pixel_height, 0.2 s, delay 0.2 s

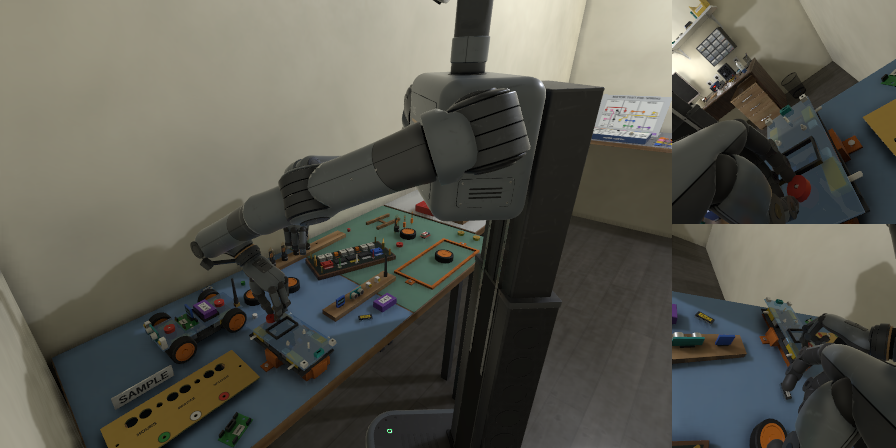R -115 511 933, 0 100 -1, -11 -1 -99, 31, tips 17 14 109, 27 79 110, 6 44 75, -13 40 67. L -172 563 714, 11 99 -6, -83 13 54, 7, tips 16 -36 122, 25 -66 125, 6 -53 121, -13 -41 58. Base. Camera 632, -1 42 91, 100 4 0

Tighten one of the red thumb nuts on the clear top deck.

R301248122500500500500t500500500i500500501m500500500r500500500 L271313066499596501494t502489496i499512497m500499500r500499498 B500500501
